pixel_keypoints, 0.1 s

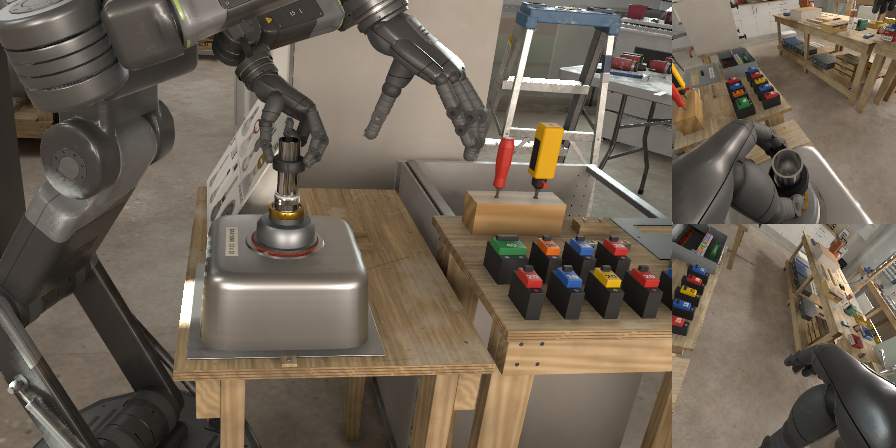R 98 -99 781, -8 91 41, 95 19 -25, 96, tips 15 -12 123, 21 106 124, 4 106 125, -13 107 122, -28 104 102. L -74 -107 1081, -7 99 -13, -100 -7 -2, 45, tips 15 -16 124, 24 -76 125, 7 -77 125, -10 -42 56, -22 -41 51. Base. Camera 623, 7 -91 -41

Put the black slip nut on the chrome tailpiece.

R597212501535359501633383501 L458319513436424513468427513t501480496i499511498m500510498r500500500l500500500 B500500500
